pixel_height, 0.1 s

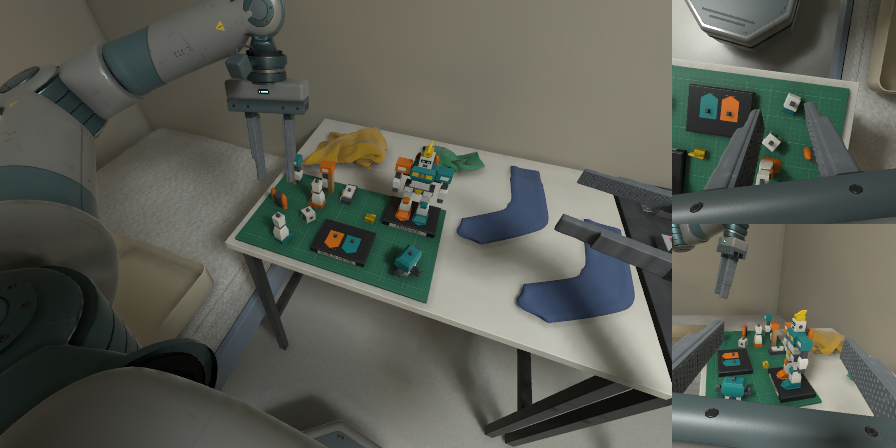R 358 310 323, -76 7 65, 65 4 76, 128. L -117 373 462, -2 97 -25, -99 0 10, 45. Camera 571, 0 75 66, 100 0 0

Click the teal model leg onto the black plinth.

R578199261 L275188160502539500500
